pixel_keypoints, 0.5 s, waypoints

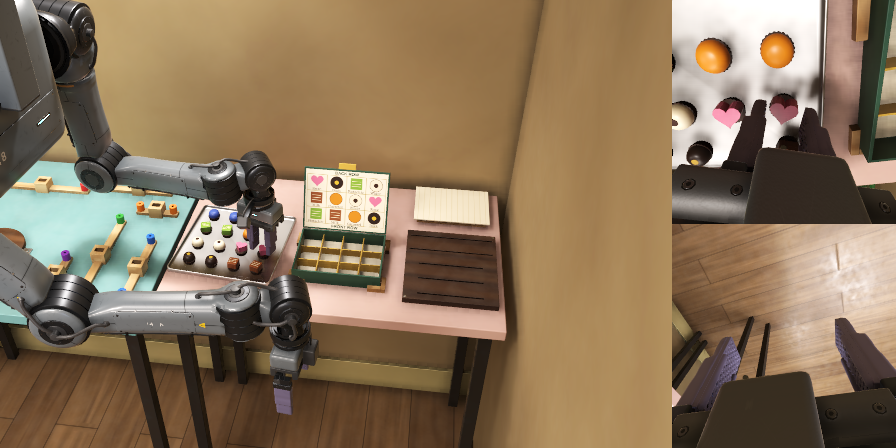R -78 290 1325, 0 78 62, -23 60 -76, 94. L -170 50 1698, -1 78 62, 88 30 -37, 34. Base. Camera 1131, 0 -78 -62

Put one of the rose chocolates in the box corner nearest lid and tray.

R454670500 L423472502435538503417528501 B500500500
